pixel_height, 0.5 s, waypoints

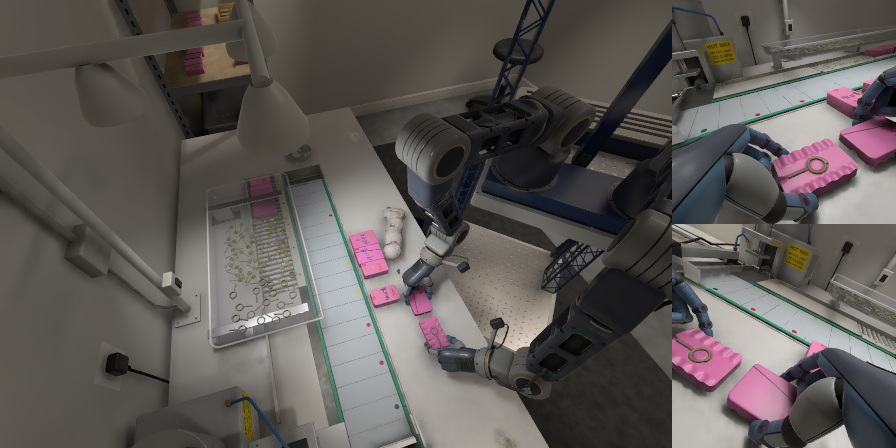R 189 827 365, 12 89 -44, -97 0 -26, 32, tips 13 8 104, 13 68 106, 5 37 52, -9 37 47. L 224 829 246, -17 76 63, 96 0 26, 29, tips 14 -11 105, 14 -68 105, 5 -38 53, -8 -36 47. Camera 839, -4 79 61, 100 5 0

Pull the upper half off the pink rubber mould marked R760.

R417298012500500500525t500483500i500519499m500499509r500498508 L437342009500500500485t500480496i501521496m500500500r500501501
